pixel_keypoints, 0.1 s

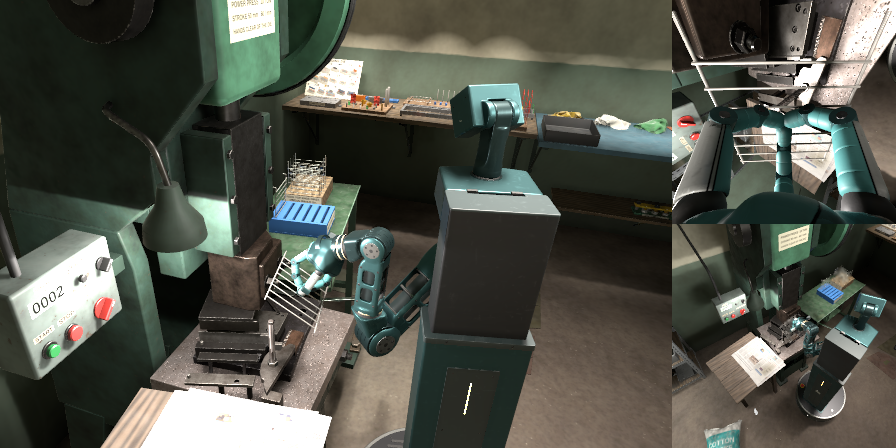R -89 160 1188, -58 71 40, 65 70 -29, 1, tips 0 -8 137, 7 4 137, -9 5 137. Base. Camera 1754, 3 -88 -47

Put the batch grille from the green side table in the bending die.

R480555470450609454453615456t500504497i495497496m506496497 B500500500
